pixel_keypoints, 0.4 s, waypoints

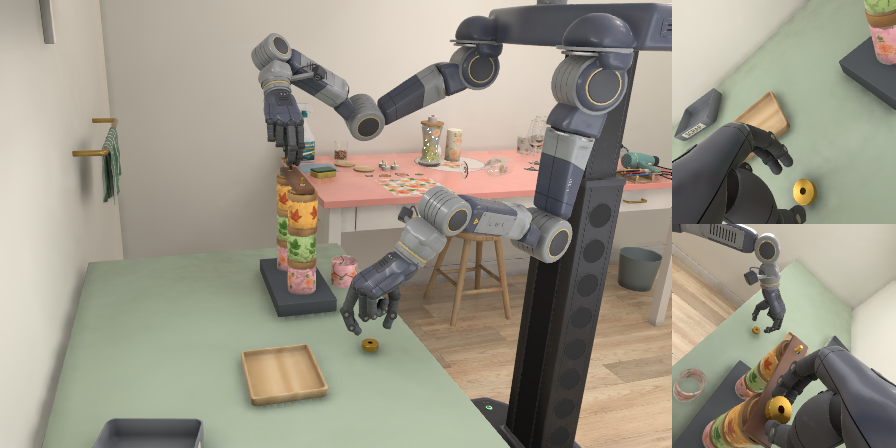R -96 -141 1228, -3 95 31, 32 31 -90, 22, tips 16 28 124, 24 64 126, 7 65 125, -10 43 56, -22 42 51. L 63 175 1020, -3 95 32, 97 -6 25, 41, tips 15 -19 124, 24 -75 125, 6 -75 125, -10 -41 66, -22 -39 60. Base. Camera 1344, 3 -95 -32

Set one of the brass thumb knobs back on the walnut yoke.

R454320502453403497456408507t500513497i499493498m500493498r500500500l501499501 L538553501553644502517649500t500500500m500500500r500500500l500500500 B500500500
